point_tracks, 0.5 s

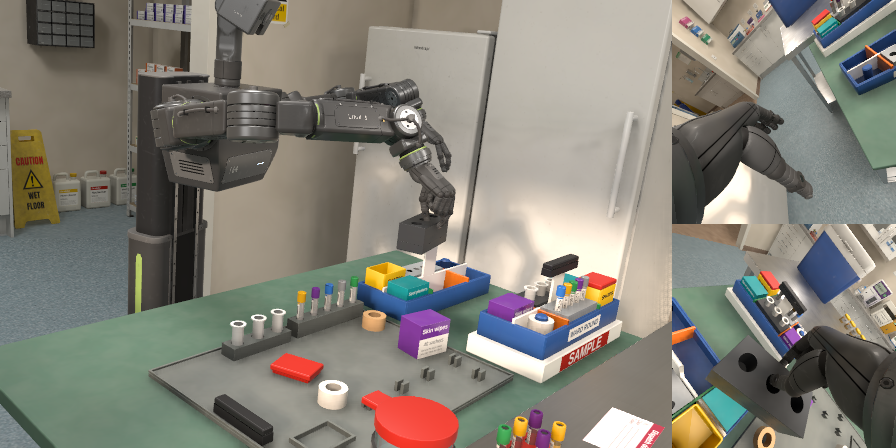R 193 -4 1382, -13 95 28, 88 24 -41, 4, tips 14 28 104, 13 51 105, 5 38 53, -8 35 47, -18 36 42. L 242 -157 1865, -9 96 27, -89 -20 41, 81, tips 13 10 103, 18 -89 104, 3 -90 105, -11 -90 102, -24 -88 86. Base. Camera 552, 9 -96 -27
0: (442.9, 161.9, 1.348)
1: (426.8, 219.6, 1.387)
2: (438.2, 222.5, 1.377)
3: (0.014, 0.028, 0.104)
4: (0.013, 0.051, 0.105)
5: (0.005, 0.038, 0.053)
6: (-0.008, 0.035, 0.047)
7: (-0.018, 0.036, 0.042)
10: (431.5, 119.3, 1.833)
11: (408.2, 161.2, 1.885)
12: (443.8, 167.3, 1.844)
13: (0.013, 0.010, 0.103)
14: (0.018, -0.089, 0.104)
15: (0.003, -0.090, 0.105)
16: (-0.011, -0.090, 0.102)
17: (-0.024, -0.088, 0.086)
base: (0.000, 0.000, 0.000)

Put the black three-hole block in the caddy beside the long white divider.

0: (463.6, 172.3, 1.437)
1: (450.1, 226.2, 1.478)
2: (457.8, 229.0, 1.465)
3: (0.016, 0.050, 0.095)
4: (0.017, 0.031, 0.096)
6: (-0.009, 0.036, 0.047)
10: (431.5, 119.3, 1.834)
11: (408.2, 161.2, 1.886)
12: (443.8, 167.3, 1.845)
